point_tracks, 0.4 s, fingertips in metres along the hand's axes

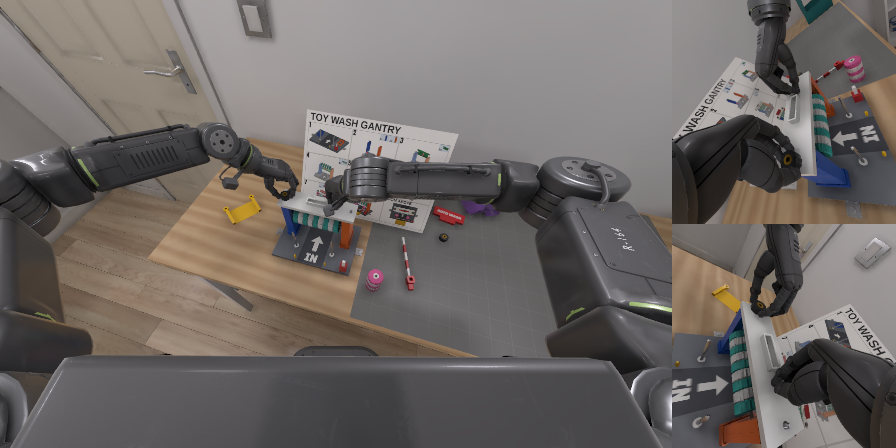R -1 -45 574, 0 55 84, -48 -74 48, 0, tips 12 38 103, 20 41 104, 5 41 104, -8 36 47, -18 35 43. L -138 -80 596, 1 54 84, -96 23 -14, 17, tips 15 -25 104, 22 -55 105, 4 -53 105, -8 -36 47, -18 -35 42. Base. Head 0 56. Camera 622, 0 -55 -83
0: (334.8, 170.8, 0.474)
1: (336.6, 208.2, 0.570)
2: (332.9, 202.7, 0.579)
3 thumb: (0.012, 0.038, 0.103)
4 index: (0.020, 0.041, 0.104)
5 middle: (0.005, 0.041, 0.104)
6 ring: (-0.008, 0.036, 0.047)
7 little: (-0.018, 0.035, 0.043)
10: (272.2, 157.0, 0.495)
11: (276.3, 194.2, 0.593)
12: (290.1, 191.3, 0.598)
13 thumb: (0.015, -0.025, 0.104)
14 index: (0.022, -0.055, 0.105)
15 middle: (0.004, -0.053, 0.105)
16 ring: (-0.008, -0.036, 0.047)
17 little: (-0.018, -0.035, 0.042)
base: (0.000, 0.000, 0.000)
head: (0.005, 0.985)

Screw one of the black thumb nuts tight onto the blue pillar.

0: (334.8, 171.4, 0.477)
1: (338.8, 211.8, 0.567)
2: (331.1, 200.5, 0.587)
3 thumb: (0.012, 0.016, 0.105)
4 index: (0.021, 0.062, 0.106)
5 middle: (0.006, 0.060, 0.105)
6 ring: (-0.008, 0.035, 0.051)
7 little: (-0.017, 0.032, 0.047)
10: (272.6, 156.9, 0.496)
11: (276.3, 194.2, 0.594)
12: (290.6, 191.3, 0.599)
13 thumb: (0.014, -0.023, 0.104)
14 index: (0.022, -0.056, 0.106)
15 middle: (0.005, -0.054, 0.105)
17 little: (-0.018, -0.036, 0.042)
